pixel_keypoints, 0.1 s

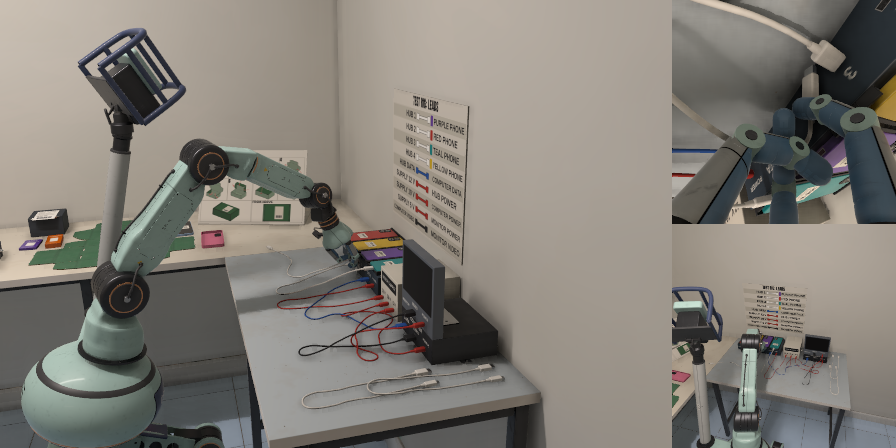R 49 126 1833, 43 82 37, 87 -49 8, 17, tips 0 28 100, 14 9 146, 4 -3 136. Base. Camera 710, -2 -95 -30

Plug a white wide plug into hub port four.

R497503491508559491521548492t500500501i501500500m500500500 B500500500
